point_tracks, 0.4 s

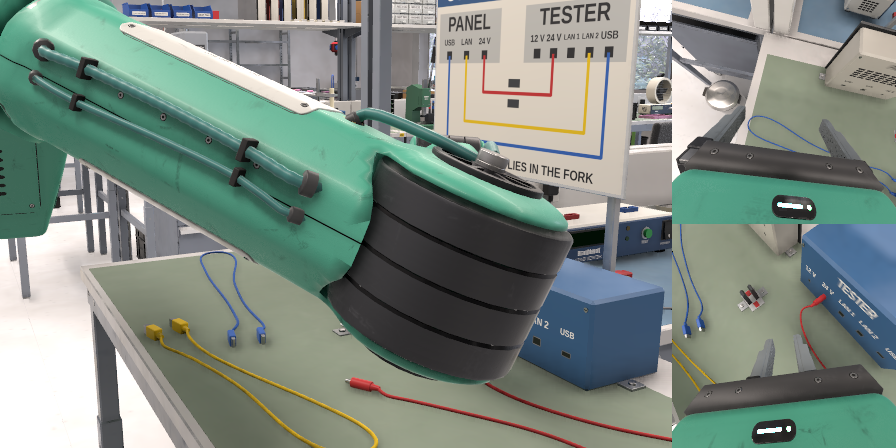R 109 81 895, 0 64 77, 100 0 -1, 29. L -210 -123 1373, 53 71 46, 49 18 -85, 110. Base. Camera 368, 0 -98 -21
0: (435.5, 226.6, 0.803)
1: (405.4, 289.7, 0.895)
2: (445.7, 289.9, 0.895)
10: (181.1, 105.3, 1.318)
11: (235.0, 160.2, 1.318)
12: (209.4, 152.6, 1.428)
base: (0.000, 0.000, 0.000)

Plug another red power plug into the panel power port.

0: (448.1, 235.6, 0.785)
1: (398.3, 302.2, 0.867)
2: (436.3, 298.4, 0.881)
10: (181.1, 105.2, 1.317)
11: (235.0, 160.2, 1.318)
12: (209.3, 152.5, 1.428)
